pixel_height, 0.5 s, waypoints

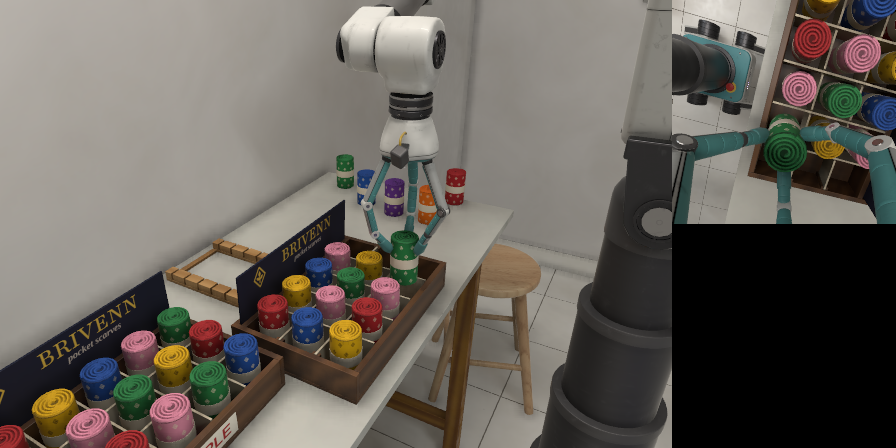R 99 403 713, 0 100 0, -69 0 72, 38, tips 0 -24 199, 22 13 199, -23 13 199. Base. Camera 531, -1 46 89, 100 2 0

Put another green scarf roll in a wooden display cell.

R404250114502499500485t500512497i481490494m520491494 B500500500
